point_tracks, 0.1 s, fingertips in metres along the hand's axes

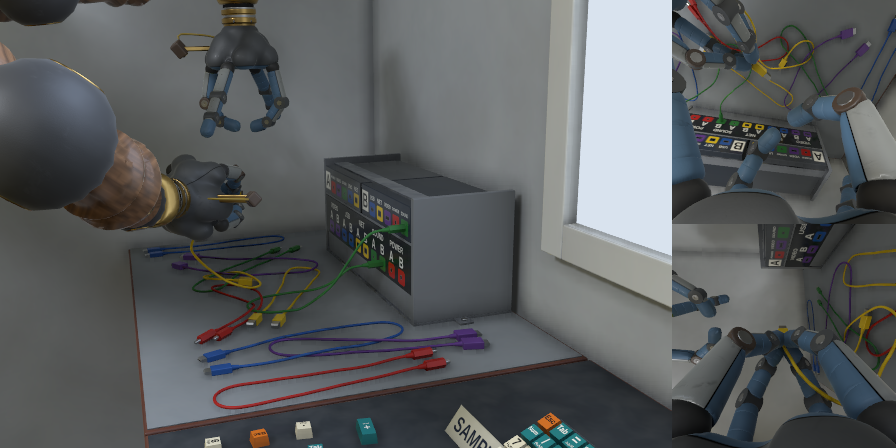R -182 -47 1196, 29 -6 95, -68 69 25, 2, tips 0 -10 178, 10 0 179, -1 11 178, -12 0 178. L -160 -165 1255, 3 97 23, -96 -4 29, 19, tips 0 19 163, 146 0 158, 0 -19 163, -146 0 158. Base. Camera 1209, -3 -97 -23
0: (192.8, 196.6, 1.081)
1: (231.3, 190.3, 1.193)
2: (222.9, 199.4, 1.198)
3 thumb: (0.000, -0.010, 0.178)
4 index: (0.010, 0.000, 0.179)
5 middle: (-0.001, 0.011, 0.178)
6 ring: (-0.012, 0.000, 0.178)
10: (240.5, 60.5, 1.227)
11: (234.4, 129.9, 1.261)
12: (254.8, 129.9, 1.250)
13 thumb: (0.000, 0.019, 0.163)
14 index: (0.146, 0.000, 0.158)
15 middle: (0.000, -0.019, 0.163)
16 ring: (-0.146, 0.000, 0.158)
base: (0.000, 0.000, 0.000)

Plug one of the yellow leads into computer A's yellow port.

0: (192.5, 197.1, 1.081)
1: (228.9, 189.7, 1.194)
2: (224.2, 200.5, 1.198)
3 thumb: (0.000, -0.005, 0.175)
4 index: (0.001, 0.000, 0.173)
5 middle: (0.000, 0.002, 0.173)
6 ring: (-0.004, 0.000, 0.173)
10: (241.0, 50.9, 1.220)
11: (234.6, 120.9, 1.253)
12: (255.5, 120.9, 1.242)
13 thumb: (0.000, 0.020, 0.163)
15 middle: (0.000, -0.020, 0.163)
16 ring: (-0.145, 0.000, 0.158)
